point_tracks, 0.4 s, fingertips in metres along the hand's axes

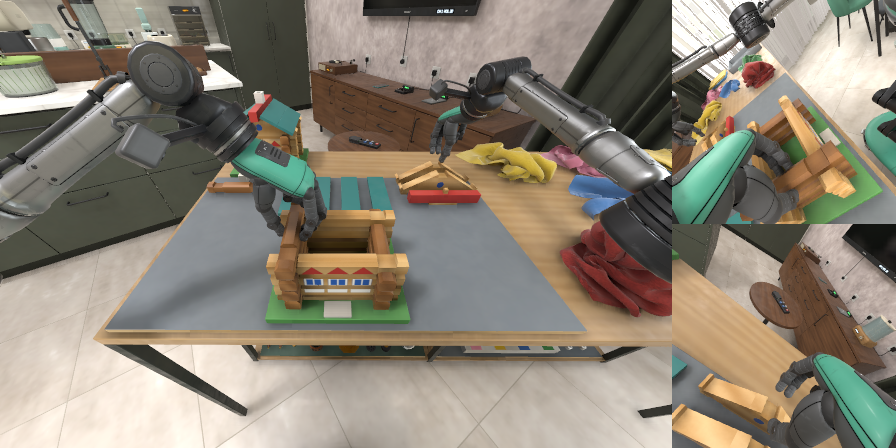R 281 -193 610, -1 73 68, 0 -68 73, 33, tips 14 22 124, 24 71 126, 7 71 125, -10 40 66, -21 39 60. L -67 9 349, -3 73 68, -100 -2 -2, 19, tips 15 -29 124, 24 -63 126, 6 -63 125, -10 -43 56, -22 -42 51. Base. Head 0 29. Camera 377, 0 -73 -68
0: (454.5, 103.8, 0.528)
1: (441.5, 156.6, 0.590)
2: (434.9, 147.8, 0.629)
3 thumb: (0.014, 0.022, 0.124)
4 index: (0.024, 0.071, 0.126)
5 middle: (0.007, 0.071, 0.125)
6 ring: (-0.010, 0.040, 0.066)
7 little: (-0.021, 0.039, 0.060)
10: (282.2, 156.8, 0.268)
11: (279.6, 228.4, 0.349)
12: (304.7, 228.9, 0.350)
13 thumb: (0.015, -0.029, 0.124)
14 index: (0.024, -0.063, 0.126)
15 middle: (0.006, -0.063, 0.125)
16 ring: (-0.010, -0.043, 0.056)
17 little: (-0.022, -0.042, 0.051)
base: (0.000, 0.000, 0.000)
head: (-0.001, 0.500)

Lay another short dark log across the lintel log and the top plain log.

0: (454.4, 103.8, 0.528)
1: (441.4, 156.6, 0.590)
2: (434.9, 147.8, 0.629)
3 thumb: (0.015, 0.022, 0.124)
4 index: (0.024, 0.070, 0.125)
5 middle: (0.007, 0.070, 0.125)
10: (282.8, 158.2, 0.269)
11: (278.5, 229.0, 0.351)
12: (306.3, 229.6, 0.352)
13 thumb: (0.015, -0.027, 0.124)
14 index: (0.024, -0.066, 0.125)
15 middle: (0.007, -0.066, 0.125)
17 little: (-0.021, -0.041, 0.052)
head: (-0.004, 0.501)
